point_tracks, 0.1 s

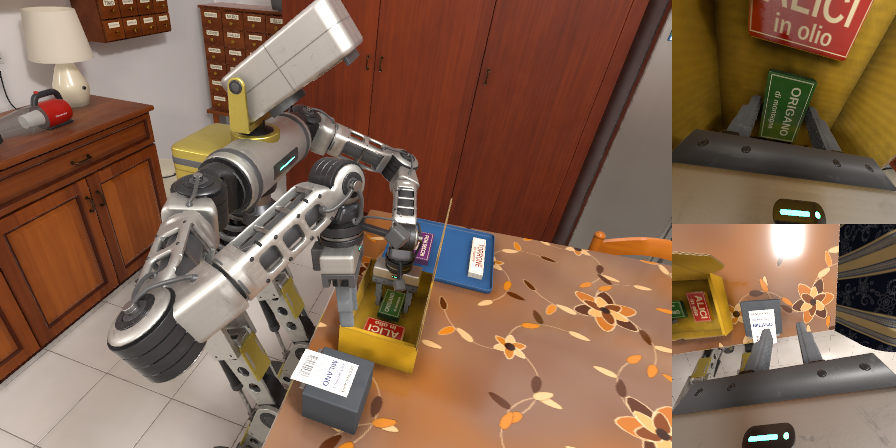R 20 134 635, 9 93 36, -16 37 -91, 34. L 145 204 1050, -5 84 54, -94 -22 26, 63. Base. Camera 751, 4 -84 -54
0: (341.2, 239.0, 0.591)
1: (350.0, 299.9, 0.659)
2: (345.3, 319.6, 0.610)
10: (397.3, 265.8, 0.986)
11: (375.8, 298.1, 1.061)
12: (407.1, 306.7, 1.039)
base: (0.000, 0.000, 0.000)

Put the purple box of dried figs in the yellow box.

10: (398.0, 261.5, 0.978)
11: (376.3, 294.3, 1.054)
12: (407.8, 303.0, 1.032)
